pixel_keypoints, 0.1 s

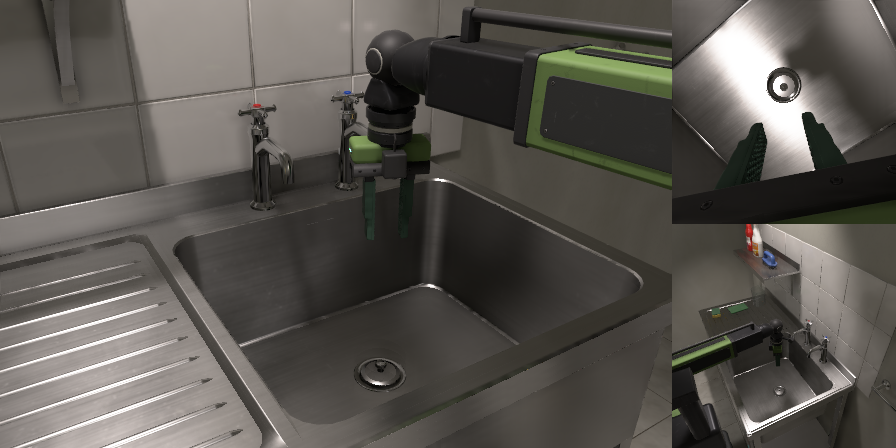R 77 8 908, 0 90 44, 99 -6 11, 40. Camera 1349, 0 -90 -44

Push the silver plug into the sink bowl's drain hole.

done
